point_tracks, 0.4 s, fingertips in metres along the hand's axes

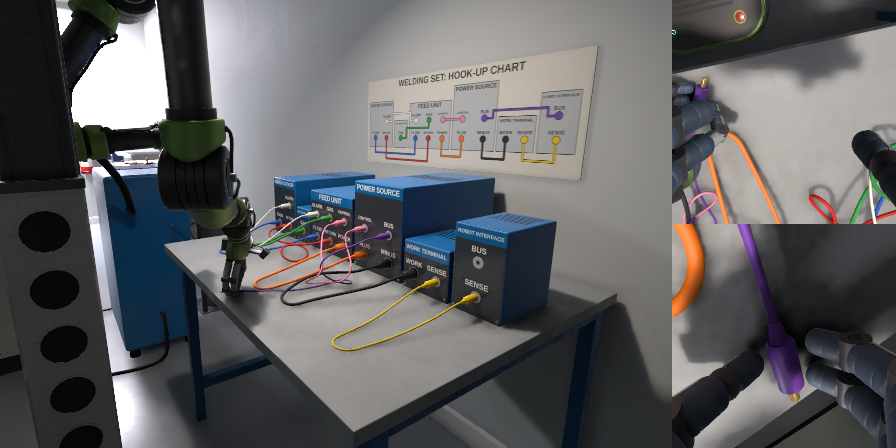R -275 174 1084, -15 97 21, -10 19 -98, 25, tips 0 -21 146, 12 21 146, -12 20 146. L -378 -28 1139, 6 97 24, -30 -22 93, 84, tips 0 51 146, 12 -50 147, -12 -51 147. Base. Camera 1230, 0 -97 -22
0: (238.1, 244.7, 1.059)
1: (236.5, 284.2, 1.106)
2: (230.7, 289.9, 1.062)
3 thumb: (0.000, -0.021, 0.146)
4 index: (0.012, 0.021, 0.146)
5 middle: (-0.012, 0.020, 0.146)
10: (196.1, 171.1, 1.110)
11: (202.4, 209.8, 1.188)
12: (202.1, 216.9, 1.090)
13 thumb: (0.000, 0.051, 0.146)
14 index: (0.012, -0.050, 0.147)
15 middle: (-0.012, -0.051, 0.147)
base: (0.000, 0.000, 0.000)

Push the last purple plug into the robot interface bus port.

0: (238.2, 244.9, 1.059)
1: (235.6, 285.2, 1.099)
2: (231.6, 289.2, 1.069)
3 thumb: (0.000, -0.013, 0.145)
4 index: (0.012, 0.015, 0.146)
5 middle: (-0.012, 0.013, 0.146)
14 index: (0.012, -0.051, 0.147)
